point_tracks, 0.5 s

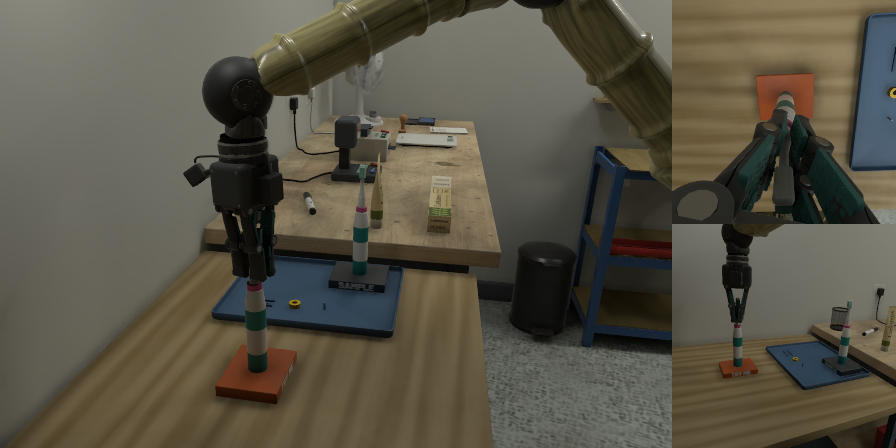R -113 55 784, 4 95 32, 51 -29 81, 7. Camera 514, 1 -94 -35
0: (244.9, 178.1, 0.745)
1: (246.2, 266.6, 0.773)
2: (258.5, 259.7, 0.795)

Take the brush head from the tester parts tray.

0: (243.3, 185.4, 0.749)
1: (247.1, 272.3, 0.779)
2: (256.1, 267.0, 0.795)
